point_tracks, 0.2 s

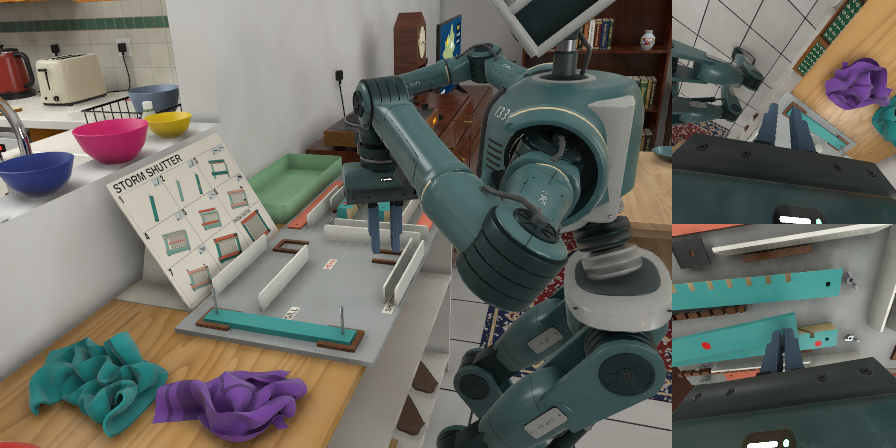R 101 -144 1599, 5 92 39, -24 39 -89, 5. L 72 28 854, 6 92 39, -100 8 -5, 18. Base. Camera 616, -5 -92 -39
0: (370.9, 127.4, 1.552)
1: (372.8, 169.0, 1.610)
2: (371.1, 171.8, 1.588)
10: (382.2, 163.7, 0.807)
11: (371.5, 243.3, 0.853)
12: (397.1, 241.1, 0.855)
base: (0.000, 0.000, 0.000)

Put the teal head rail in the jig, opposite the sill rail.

0: (372.1, 125.6, 1.517)
1: (373.6, 168.4, 1.574)
2: (373.3, 170.7, 1.555)
10: (382.3, 163.7, 0.807)
11: (371.6, 243.4, 0.853)
12: (397.1, 241.2, 0.855)
